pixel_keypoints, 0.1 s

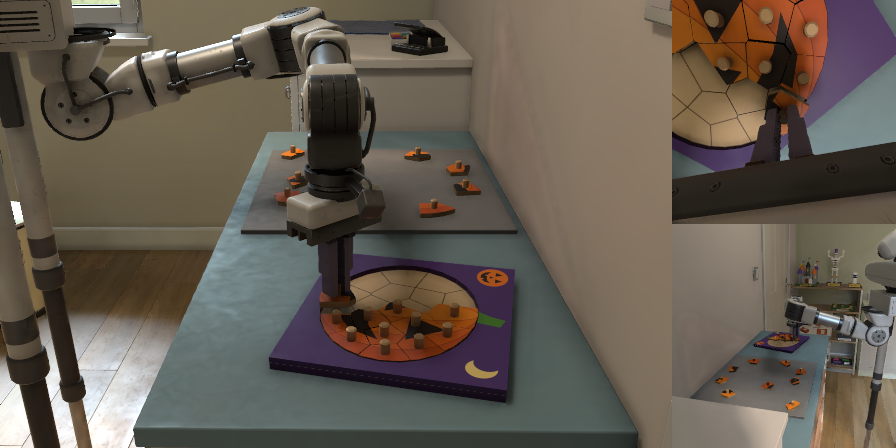R 0 73 870, 1 93 38, -75 26 -61, 10. Base. Camera 1229, -1 -92 -38

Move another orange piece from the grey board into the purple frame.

R498453502505585498493593505 B500500500
